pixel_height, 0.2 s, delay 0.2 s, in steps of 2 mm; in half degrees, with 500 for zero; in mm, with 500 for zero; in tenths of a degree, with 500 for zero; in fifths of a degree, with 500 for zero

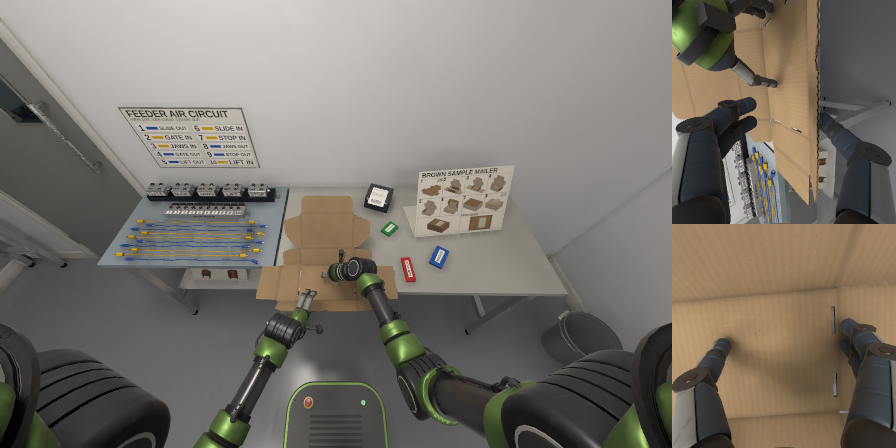R 17 914 447, 2 93 36, 100 -3 0, 121, tips 0 -69 146, 12 68 146, -12 70 145. L -93 857 315, 25 55 80, -16 83 -53, 65, tips 0 44 146, 12 -38 146, -12 -38 147. Base. Head 0 52. Camera 1734, 0 79 61, 100 0 0

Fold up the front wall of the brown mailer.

R339276405499500499497t500500500i500500501m500497502 L310282447490505504482t500490500m500500500 B500500500 E500500
